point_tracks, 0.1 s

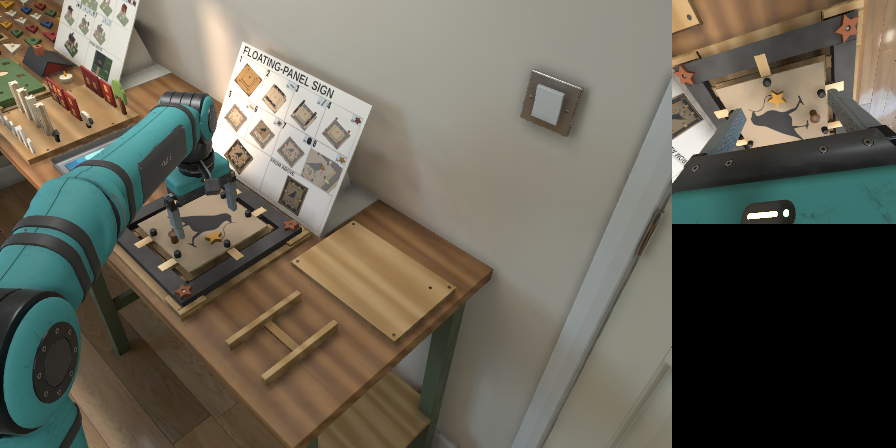R -252 -13 1103, -1 75 67, -73 45 -51, 110. Base. Camera 1642, 0 -75 -67
0: (195.8, 166.4, 1.023)
1: (232.8, 202.0, 1.136)
2: (176.3, 231.9, 1.070)
base: (0.000, 0.000, 0.000)

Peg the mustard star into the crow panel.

0: (183.2, 173.8, 0.958)
1: (223.7, 210.9, 1.072)
2: (163.0, 243.3, 1.005)
